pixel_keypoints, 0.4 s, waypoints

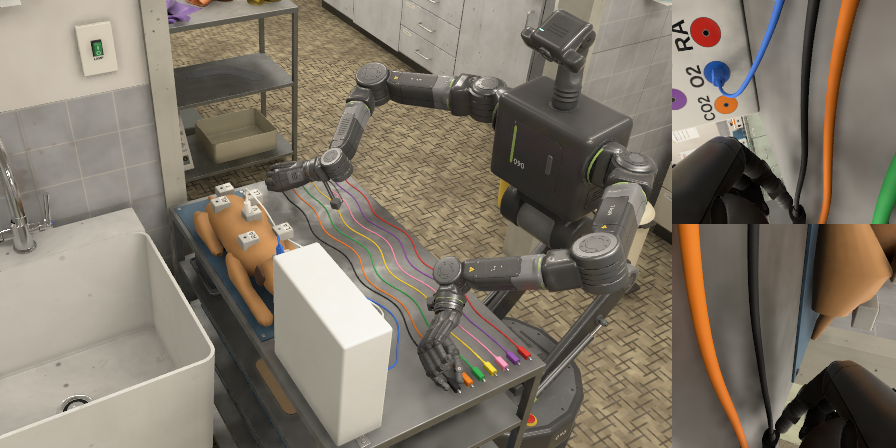R -169 -114 2012, -43 -2 90, -87 29 -41, 9, tips 15 30 124, 15 63 126, 6 44 74, -10 40 66, -22 39 60. L 235 320 1461, 41 88 -25, 87 -29 41, 8, tips 15 -30 124, 16 -63 125, 6 -43 74, -10 -40 66, -22 -39 60. Base. Camera 1141, 4 -80 -60

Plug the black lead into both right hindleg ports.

R455437501443438500436441502t500508499i502490499m500500500r500500500l500500500 L588653501617730500609736502t500493499i500507499m500500500r500500500l500500499 B500500500
